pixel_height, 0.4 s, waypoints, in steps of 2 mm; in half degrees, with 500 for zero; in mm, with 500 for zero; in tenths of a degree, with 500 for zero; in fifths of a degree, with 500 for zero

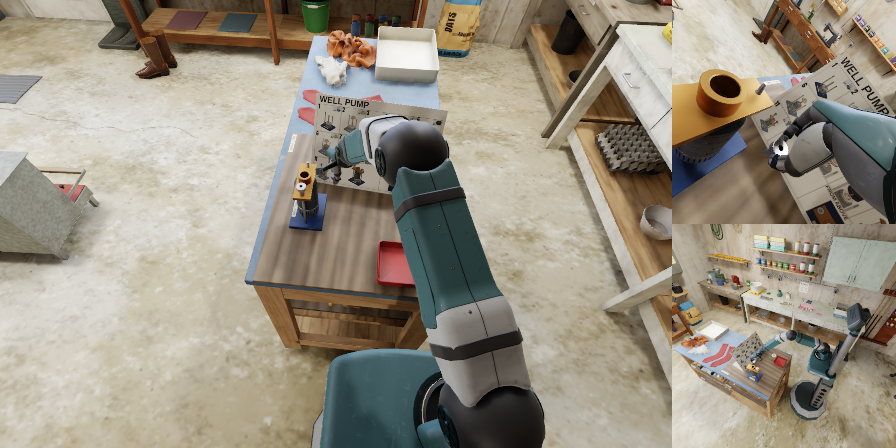R -2 774 706, 0 100 -1, -24 1 97, 11, tips 15 29 124, 15 66 125, 6 45 63. Base. Head 6 56. Camera 925, 0 83 56, 100 0 0

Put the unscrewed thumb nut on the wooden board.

R338192034501501500489t501509498i501491497m500500500 B500500500 E500500
